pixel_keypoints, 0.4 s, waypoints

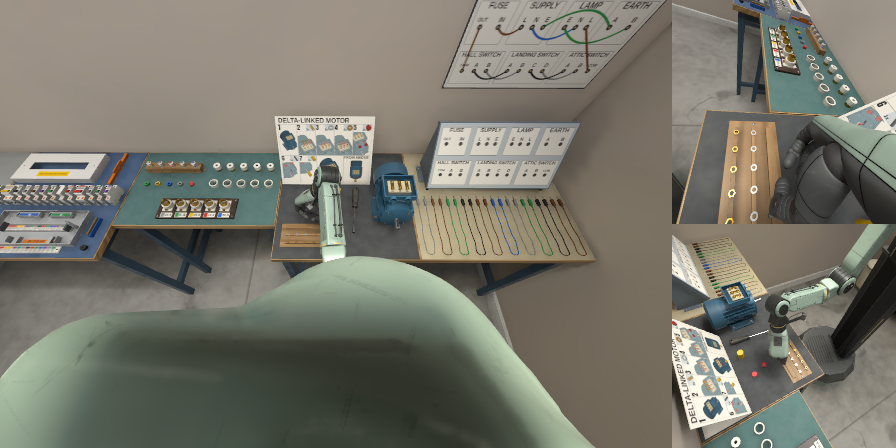R -101 -17 966, 16 70 70, -80 -33 51, 6, tips 22 38 129, 24 74 131, 8 52 89, -13 48 79. Base. Camera 914, 0 -48 -88

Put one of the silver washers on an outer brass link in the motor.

R453478497465505516456504510t500500500i500500500m500500500r500500500 B500500500
